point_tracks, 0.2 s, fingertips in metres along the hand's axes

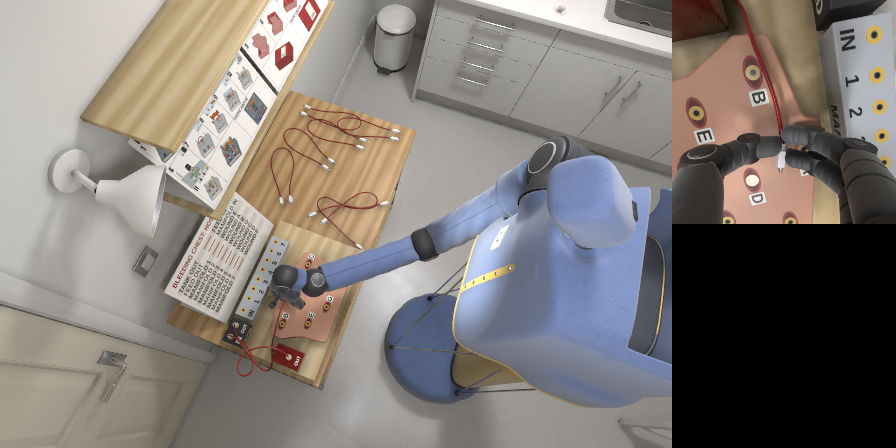R -178 264 1573, -8 39 92, -79 -58 18, 1, tips 0 -14 158, 15 6 159, -15 12 160. Base. Camera 2438, 0 -38 -93
0: (285.0, 287.6, 1.463)
1: (288.1, 297.8, 1.571)
2: (283.7, 294.3, 1.575)
3 thumb: (0.000, -0.014, 0.158)
4 index: (0.015, 0.006, 0.159)
5 middle: (-0.015, 0.012, 0.160)
base: (0.000, 0.000, 0.000)

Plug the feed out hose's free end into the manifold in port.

0: (284.4, 287.0, 1.452)
1: (287.2, 297.3, 1.560)
2: (282.9, 293.9, 1.563)
3 thumb: (0.000, -0.007, 0.154)
4 index: (0.015, 0.001, 0.156)
5 middle: (-0.015, 0.005, 0.158)
